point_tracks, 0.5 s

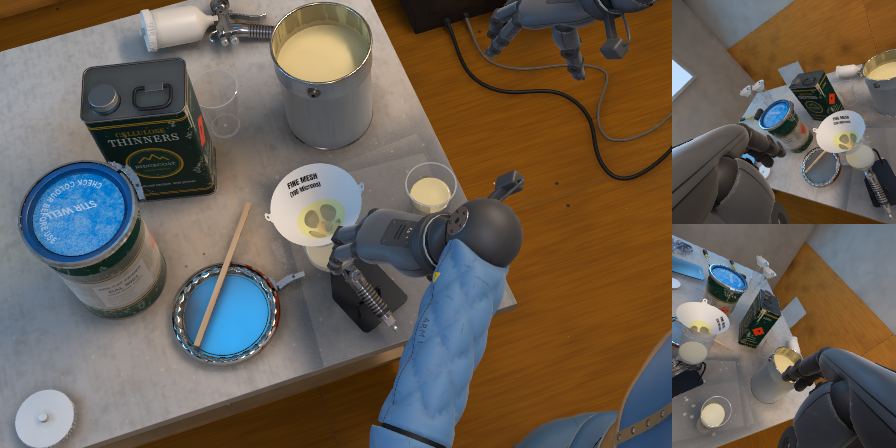R 269 -224 1217, 6 46 89, -89 -38 26, 96, tips 17 -13 122, 29 106 124, 6 107 125, -18 107 121. L 70 46 1076, 7 46 89, 89 38 -26, 96, tips 17 13 122, 29 -106 123, 6 -107 125, -18 -107 121. Camera 1482, -6 -45 -89
0: (548.2, -4.4, 1.110)
1: (576.7, 70.7, 1.202)
2: (494.9, 42.1, 1.232)
3: (0.017, -0.013, 0.122)
4: (0.029, 0.106, 0.124)
5: (0.006, 0.107, 0.125)
6: (-0.018, 0.107, 0.121)
10: (392.9, 214.9, 0.969)
11: (438.8, 281.0, 1.061)
12: (350.1, 243.1, 1.091)
13: (0.017, 0.013, 0.122)
14: (0.029, -0.106, 0.123)
15: (0.006, -0.107, 0.125)
16: (-0.018, -0.107, 0.121)

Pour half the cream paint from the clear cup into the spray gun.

0: (540.1, -0.9, 1.161)
1: (562.0, 80.0, 1.245)
2: (483.8, 50.8, 1.274)
10: (392.9, 215.6, 0.969)
11: (438.8, 281.7, 1.060)
12: (350.1, 243.8, 1.091)
